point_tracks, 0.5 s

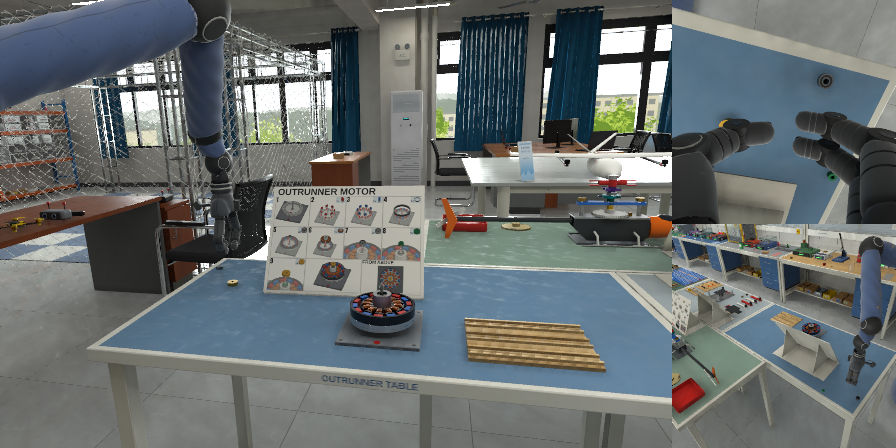R -324 80 1340, 4 97 23, 6 -23 97, 20, tips 0 -22 159, 15 21 160, -15 20 160. Base. Camera 441, -4 -97 -23
0: (222.4, 210.5, 1.312)
1: (224.3, 251.9, 1.320)
2: (228.2, 248.1, 1.359)
3: (0.000, -0.022, 0.159)
4: (0.015, 0.021, 0.160)
5: (-0.015, 0.020, 0.160)
base: (0.000, 0.000, 0.000)

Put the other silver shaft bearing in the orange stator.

0: (216.1, 221.5, 1.371)
1: (217.0, 261.0, 1.379)
2: (222.8, 257.1, 1.417)
5: (-0.015, 0.021, 0.160)
